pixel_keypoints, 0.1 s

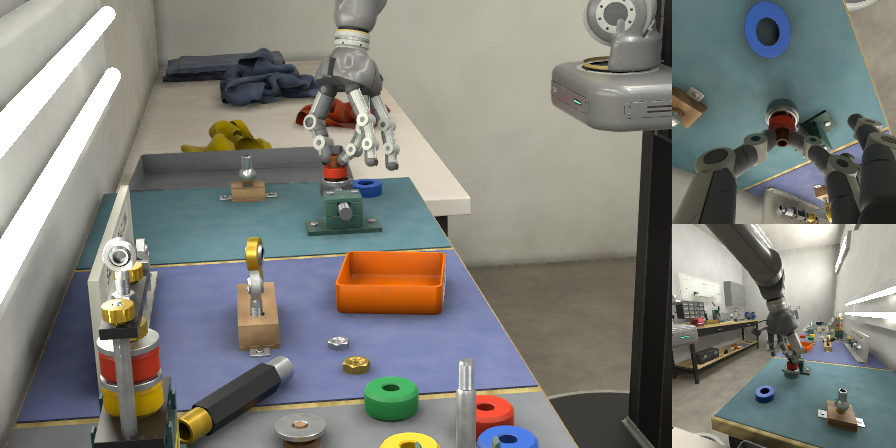R 3 -121 1896, -13 99 1, 80 11 -59, 12, tips 0 -21 175, 30 92 177, 0 14 178, -30 92 177. Camera 1399, -3 -96 -29

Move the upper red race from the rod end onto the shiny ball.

R511292501496397499506398503t500528486i500502500m500458474r500502499
